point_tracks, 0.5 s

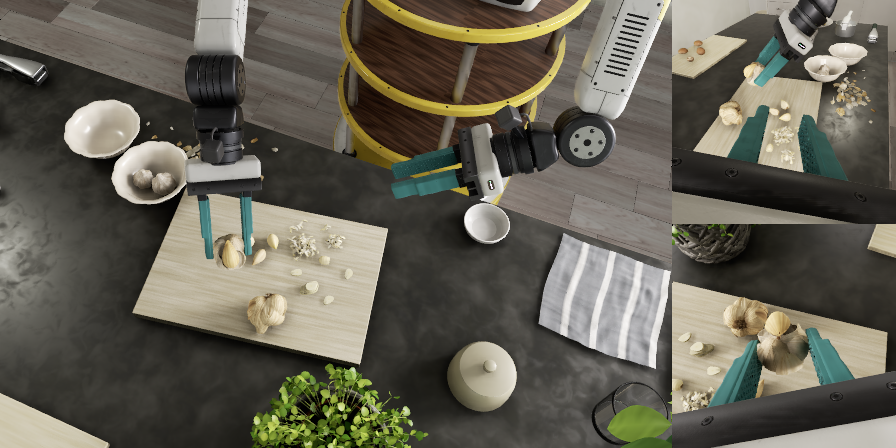R -172 38 933, 1 95 30, -96 9 -26, 48. L 98 -67 886, -93 21 31, 7 -72 69, 34. Camera 951, 2 -51 -86
0: (222.0, 173.6, 0.897)
1: (248.5, 244.8, 0.942)
2: (205.6, 249.3, 0.924)
10: (479.1, 159.6, 0.849)
11: (399.7, 167.2, 0.905)
12: (399.9, 190.8, 0.868)

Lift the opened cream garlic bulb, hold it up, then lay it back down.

0: (227.4, 153.4, 0.899)
1: (265.7, 220.4, 0.941)
2: (232.7, 232.9, 0.913)
10: (431.8, 175.8, 0.811)
11: (359.6, 178.9, 0.887)
12: (351.1, 202.4, 0.850)
